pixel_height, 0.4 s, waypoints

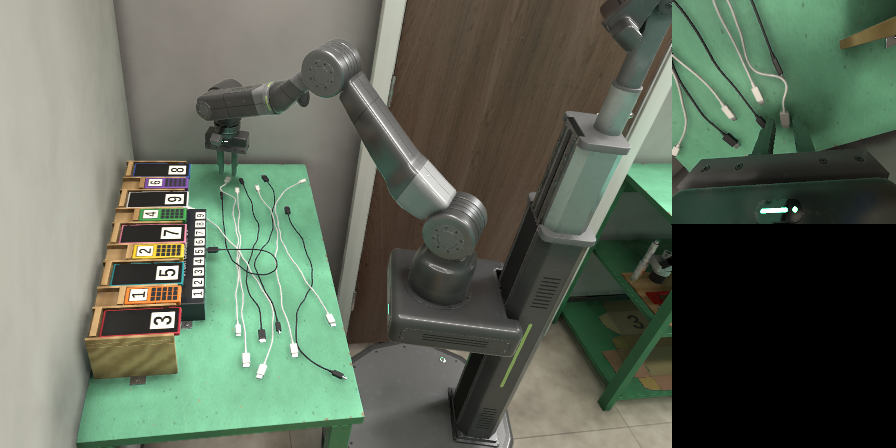R -212 856 1321, 0 100 0, -100 0 9, 24. Camera 895, 7 61 79, 99 -11 0

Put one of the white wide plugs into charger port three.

R227176016500499500500
